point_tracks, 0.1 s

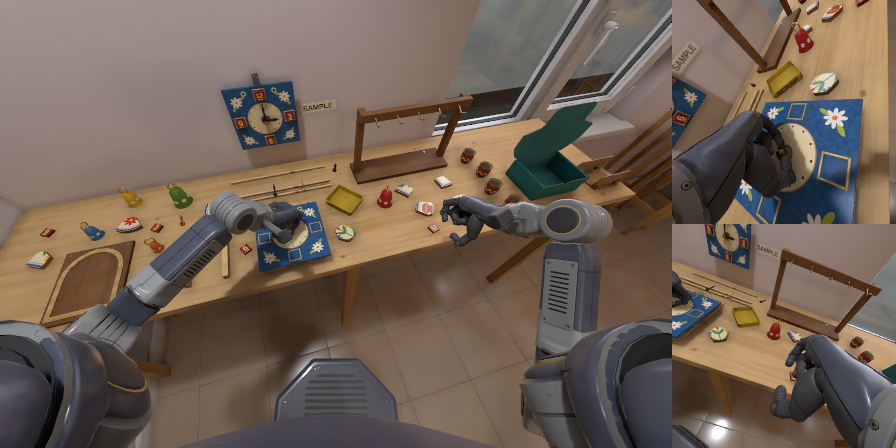R 266 14 597, -34 54 77, -18 -84 52, 19, tips 17 23 107, 17 71 107, 6 43 74, -9 40 66, -21 39 59. L -132 27 714, -1 58 81, -53 69 -49, 7, tips 18 -31 106, 18 -63 107, 7 -44 66, -10 -40 59, -21 -40 53. Base. Head 0 55. Camera 1488, 0 -57 -82
0: (485.7, 197.8, 0.505)
1: (448.7, 235.8, 0.587)
2: (442.2, 222.1, 0.607)
3: (0.017, 0.023, 0.107)
4: (0.017, 0.071, 0.107)
5: (0.006, 0.043, 0.074)
6: (-0.009, 0.040, 0.066)
7: (-0.021, 0.039, 0.059)
10: (282.3, 205.9, 0.616)
11: (286.3, 235.8, 0.707)
12: (292.2, 229.1, 0.720)
13: (0.018, -0.031, 0.106)
14: (0.018, -0.063, 0.107)
15: (0.007, -0.044, 0.066)
16: (-0.010, -0.040, 0.059)
17: (-0.021, -0.040, 0.053)
base: (0.000, 0.000, 0.000)
head: (-0.002, 0.959)

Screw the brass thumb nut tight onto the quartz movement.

0: (485.7, 197.7, 0.505)
1: (448.7, 235.8, 0.587)
2: (442.1, 222.0, 0.607)
4: (0.017, 0.071, 0.108)
10: (282.0, 205.6, 0.618)
11: (286.0, 233.7, 0.713)
12: (292.2, 230.5, 0.719)
13: (0.018, -0.039, 0.103)
14: (0.019, -0.056, 0.104)
15: (0.007, -0.044, 0.064)
16: (-0.010, -0.041, 0.058)
17: (-0.021, -0.041, 0.051)
